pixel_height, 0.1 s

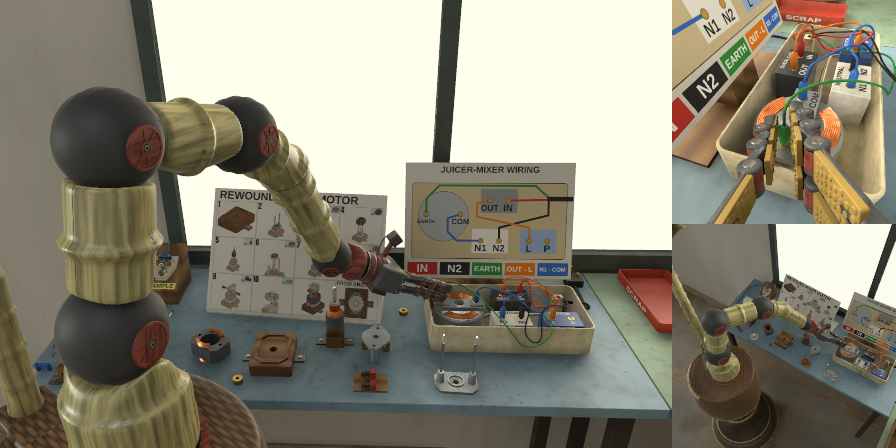R 219 691 1079, 86 45 25, 29 -3 -96, 10. Base. Camera 792, -1 44 90, 100 2 0

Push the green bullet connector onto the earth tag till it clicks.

R437294088499500502490 B500500500
